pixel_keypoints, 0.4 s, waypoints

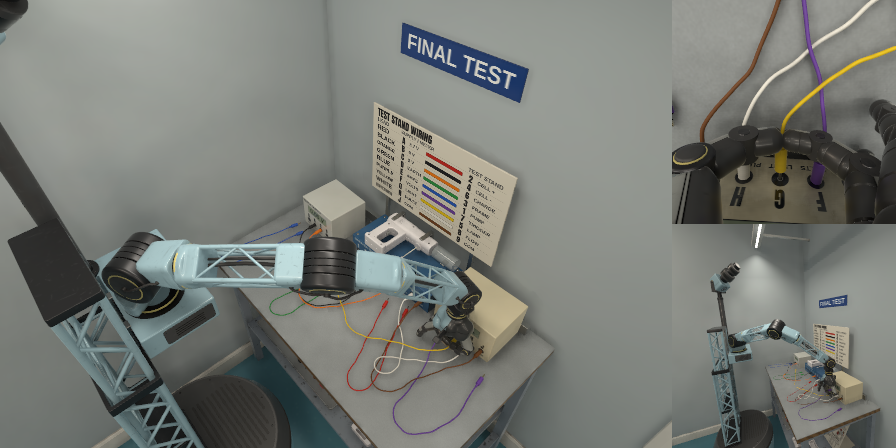R 358 381 1452, 5 71 70, -68 -49 55, 0, tips 0 -13 159, 30 94 176, 0 7 161, -30 94 176. Camera 1326, -4 -72 -69

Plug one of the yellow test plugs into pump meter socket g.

R617642499615677499610671499t500505497i500500500m500490494r500501500
